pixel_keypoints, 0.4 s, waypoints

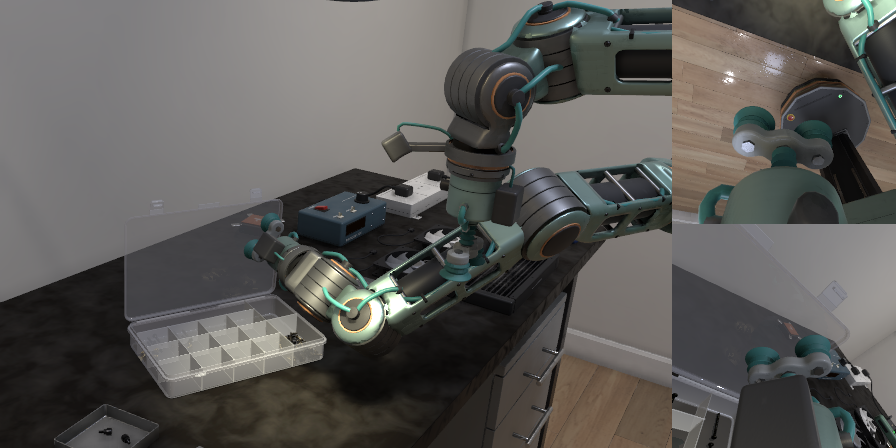R -113 18 1130, -53 -37 76, 54 -84 -4, 40. L 134 46 783, -7 93 36, 47 -28 84, 40. Camera 1297, 7 -94 -34

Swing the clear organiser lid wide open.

R467586519425563524432510510 L641400500
